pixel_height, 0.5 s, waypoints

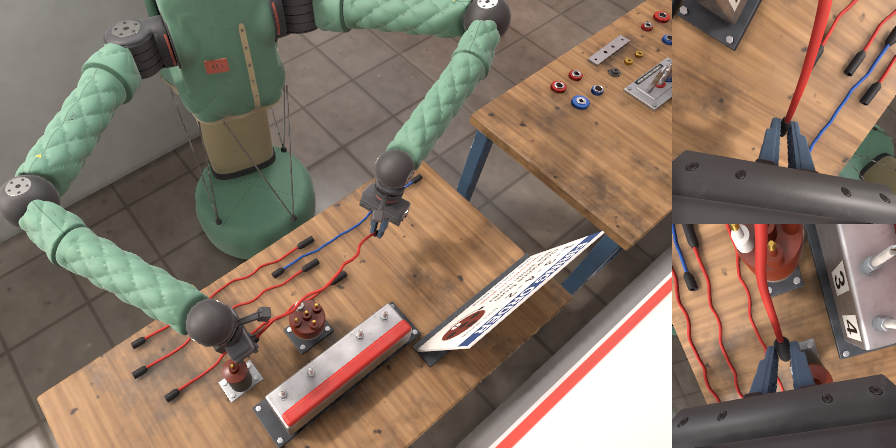R -192 1122 375, 20 97 14, 55 1 -84, 17. L 106 1126 666, -13 97 -20, -83 0 55, 11. Base. Camera 1242, 0 85 52, 100 0 0

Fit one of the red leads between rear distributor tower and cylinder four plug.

R261360165518545453483 L342265160450440515489 B500500500
